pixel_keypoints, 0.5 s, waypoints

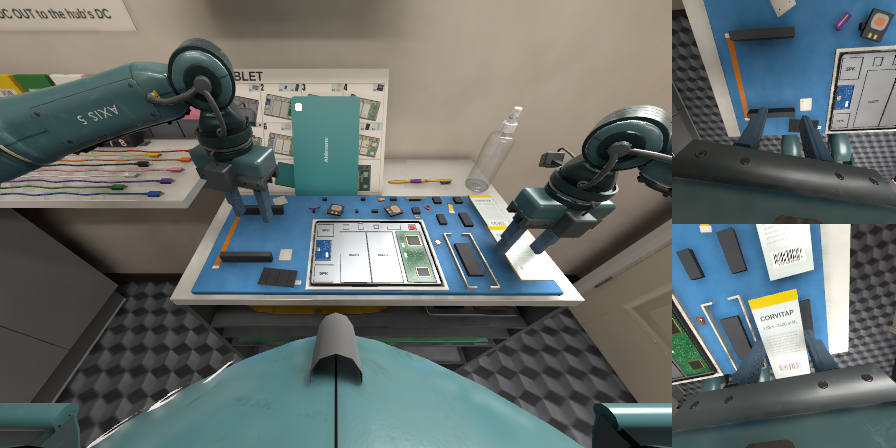R 343 42 417, 0 69 72, 100 0 0, 55. L -149 -22 403, -1 70 72, 96 20 -19, 45. Base. Head 0 46. Camera 389, 0 -70 -72

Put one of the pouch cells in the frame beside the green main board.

R595450532558525525593524525 B500500500
